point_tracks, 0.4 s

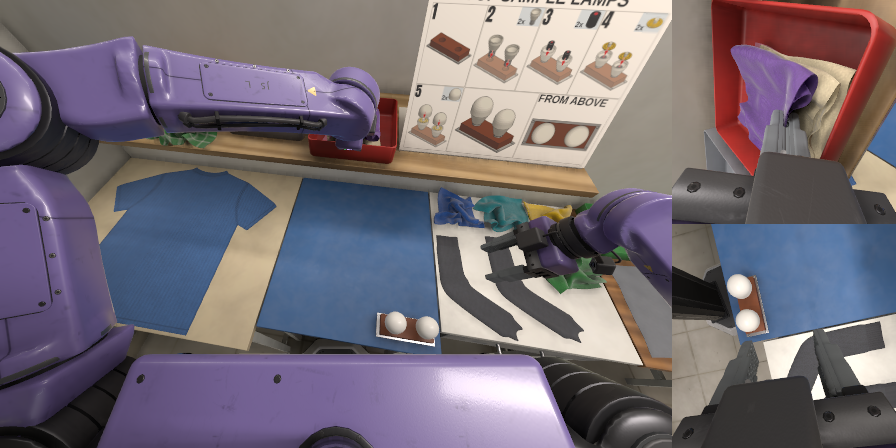R 336 82 481, -41 42 81, 20 -83 53, 60. L 41 -214 522, 11 -23 97, -11 97 24, 4. Base. Head 0 57. Camera 780, 0 -54 -84
0: (559.5, 241.3, 0.384)
1: (494.7, 278.9, 0.460)
2: (488.3, 245.0, 0.502)
10: (350.2, 119.8, 0.406)
11: (352.0, 136.5, 0.525)
12: (353.2, 125.8, 0.520)
base: (0.000, 0.000, 0.000)
head: (0.000, 1.001)

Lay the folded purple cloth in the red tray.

0: (559.5, 241.3, 0.384)
1: (494.7, 279.0, 0.460)
2: (488.3, 245.0, 0.502)
10: (351.0, 113.8, 0.404)
11: (351.8, 138.5, 0.526)
12: (354.6, 114.4, 0.514)
head: (0.002, 1.002)
